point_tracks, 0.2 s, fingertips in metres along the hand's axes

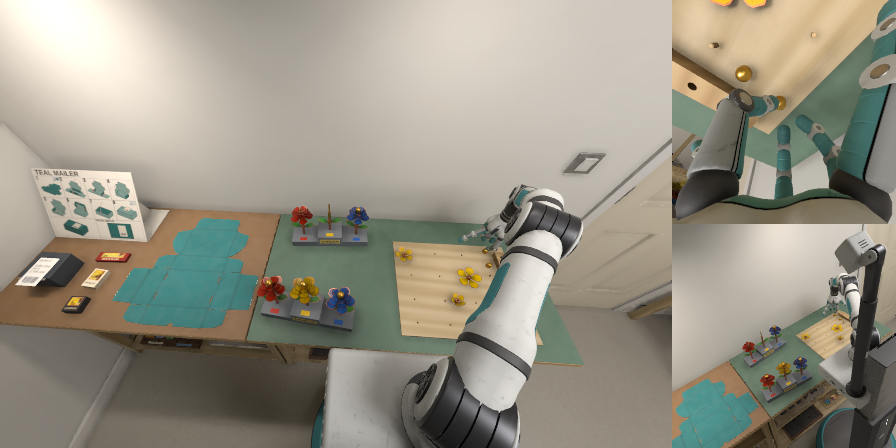R 613 77 1011, -1 65 76, 33 -72 61, 31, tips 0 -24 147, 113 -37 129, 14 19 147, -14 19 147, -111 -36 131. Base. Camera 895, 0 -64 -76
0: (503.1, 222.7, 0.920)
1: (487.9, 247.0, 0.995)
2: (487.4, 237.4, 1.027)
3 thumb: (0.000, -0.024, 0.147)
4 index: (0.113, -0.037, 0.129)
5 middle: (0.014, 0.019, 0.147)
6 ring: (-0.014, 0.019, 0.147)
7 little: (-0.111, -0.036, 0.131)
base: (0.000, 0.000, 0.000)

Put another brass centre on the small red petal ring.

0: (504.3, 225.9, 0.931)
1: (489.4, 249.5, 1.008)
2: (488.7, 239.8, 1.038)
4 index: (0.113, -0.036, 0.129)
7 little: (-0.114, -0.037, 0.128)
